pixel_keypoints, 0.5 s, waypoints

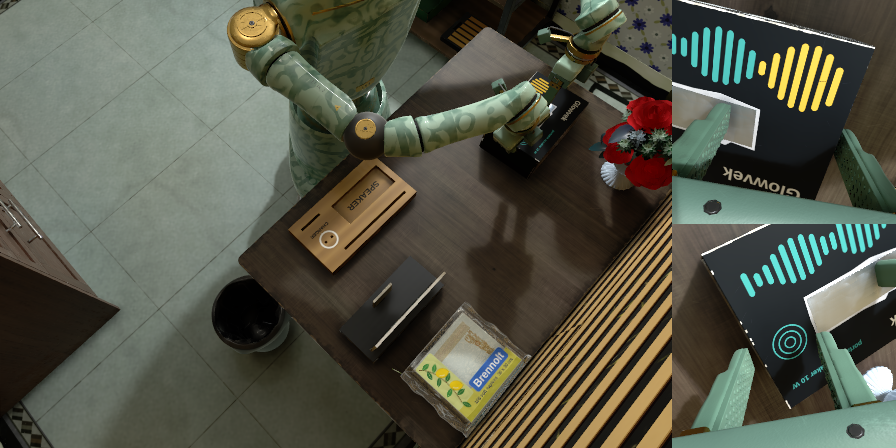R 418 -193 1123, 36 12 93, 71 -68 -18, 50. L 515 -304 1177, -6 50 86, 68 -61 41, 80. Base. Camera 1857, -6 -37 -93

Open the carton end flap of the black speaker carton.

R684345501672386501696353501 L739250503724294501705324505 B500500500
